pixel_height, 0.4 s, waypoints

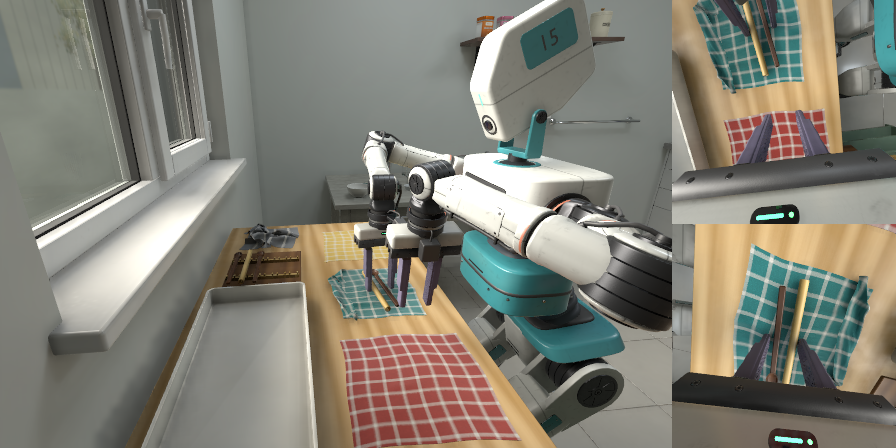R 107 469 822, 0 100 0, -98 0 -22, 50. L 154 393 630, -2 99 17, 99 0 10, 42. Base. Camera 485, -1 34 94, 100 1 0

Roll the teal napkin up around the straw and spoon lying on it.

R379283015500500500494 L414297091 B500500500
